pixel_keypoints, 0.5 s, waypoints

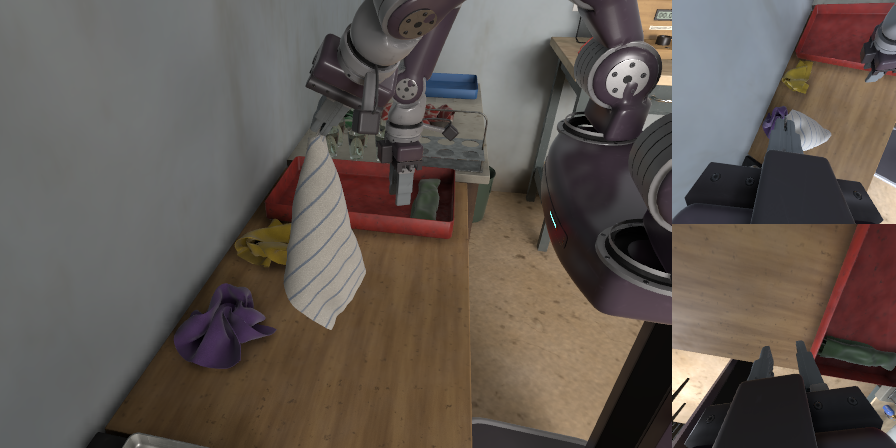R 129 -62 954, 1 84 55, -18 -53 83, 35. L -18 -140 642, -39 36 85, 90 33 27, 3. Base. Camera 1419, -2 -84 -55

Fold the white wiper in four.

R566371500 L519269487491352495480339502 B500500500
